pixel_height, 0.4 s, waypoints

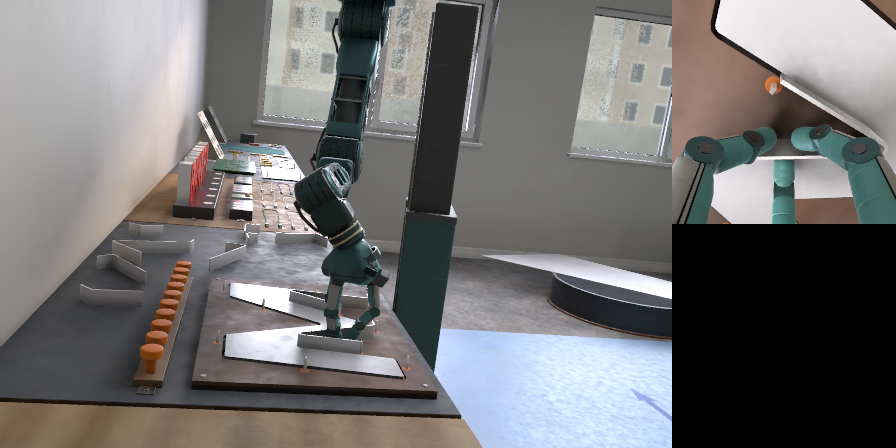R 53 385 1063, -2 100 -1, -100 -2 0, 17, tips 0 -17 153, 14 8 152, -15 8 152. Base. Camera 422, 2 19 98, 99 -11 0

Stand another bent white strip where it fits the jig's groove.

R343320054501501500501t500501499i500499500m500500500 B500500500
